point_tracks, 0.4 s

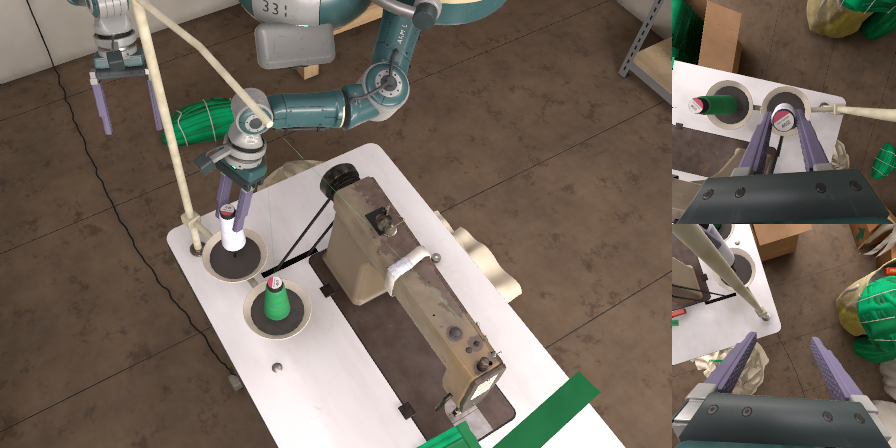R -373 -182 1245, 2 83 56, -99 10 -11, 80. L -190 -11 1210, -25 73 64, -75 -57 35, 33. Camera 1268, 4 -56 -83
0: (119.4, 61.2, 1.178)
1: (160.2, 121.6, 1.251)
2: (104.7, 126.3, 1.239)
10: (239.6, 164.5, 1.133)
11: (218.5, 208.8, 1.219)
12: (238.9, 225.4, 1.200)

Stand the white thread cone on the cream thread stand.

10: (241.7, 180.0, 1.169)
11: (223.3, 224.0, 1.252)
12: (238.3, 236.3, 1.238)
